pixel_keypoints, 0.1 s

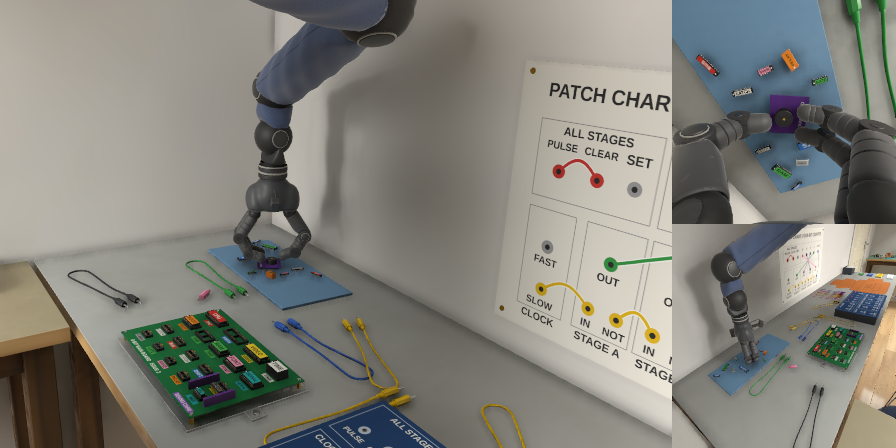R -138 74 1366, -4 95 30, -99 -1 -12, 28, tips 0 -26 158, 15 24 160, -15 25 160. Camera 507, 4 -95 -30

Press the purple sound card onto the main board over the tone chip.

R436470500448551501423551500t500500500i500500500m500500500
